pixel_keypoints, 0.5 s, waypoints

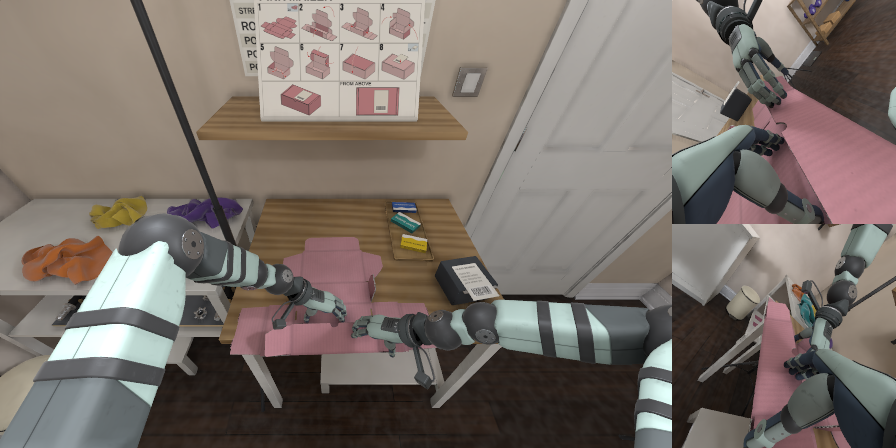R 90 291 624, -13 69 71, -89 -40 22, 81, tips 12 -10 103, 18 89 104, 3 90 105, -10 90 102. L -31 260 703, 3 73 68, -100 5 -1, 81, tips 13 9 103, 18 -89 104, 4 -89 106, -11 -90 102. Base. Head 0 42. Camera 1456, 0 -74 -67

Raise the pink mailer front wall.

R551646512556692509521663510t500500500i500500500m500500500r495489503 L485609511471646506503644508t499495501i500500500m503512502 B500500500
